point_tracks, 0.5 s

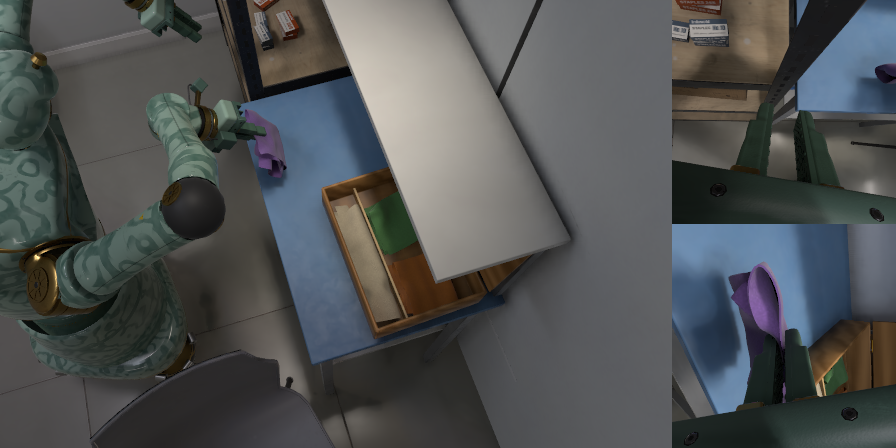R -166 -194 1183, 70 2 71, 62 -51 -60, 5. L -309 -421 1207, 60 29 75, 12 89 -44, 19. Base. Camera 1144, 0 -40 -92
0: (208.9, 124.1, 1.098)
1: (254.3, 135.8, 1.190)
2: (260.5, 128.9, 1.176)
10: (146.9, -2.0, 1.117)
11: (193.9, 37.2, 1.198)
12: (193.8, 24.0, 1.215)
base: (0.000, 0.000, 0.000)

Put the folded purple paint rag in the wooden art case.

0: (212.4, 124.0, 1.075)
1: (259.6, 134.5, 1.165)
2: (264.6, 128.7, 1.153)
